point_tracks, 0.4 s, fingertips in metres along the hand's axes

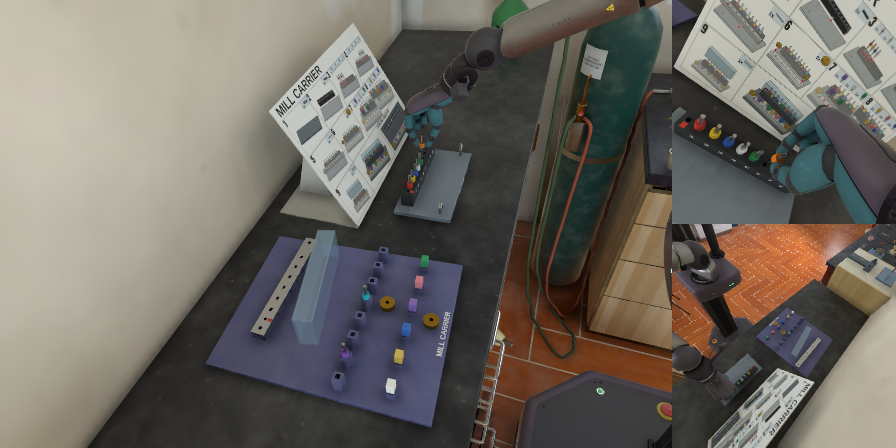R 190 -183 1020, 11 73 67, -92 -18 34, 2, tips 16 34 124, 16 57 125, 6 44 65, -10 43 58, -21 42 53. Base. Camera 673, -13 -72 -68
0: (422.0, 90.3, 0.939)
1: (425.9, 141.0, 1.016)
2: (416.2, 139.9, 1.023)
3 thumb: (0.016, 0.034, 0.124)
4 index: (0.016, 0.057, 0.125)
5 middle: (0.006, 0.044, 0.065)
6 ring: (-0.010, 0.043, 0.058)
7 little: (-0.021, 0.042, 0.053)
base: (0.000, 0.000, 0.000)

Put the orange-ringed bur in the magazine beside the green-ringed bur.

0: (422.3, 92.5, 0.942)
1: (425.9, 142.9, 1.019)
2: (416.8, 141.8, 1.026)
3 thumb: (0.017, 0.039, 0.122)
4 index: (0.017, 0.052, 0.123)
5 middle: (0.006, 0.045, 0.065)
6 ring: (-0.010, 0.042, 0.057)
7 little: (-0.021, 0.041, 0.052)
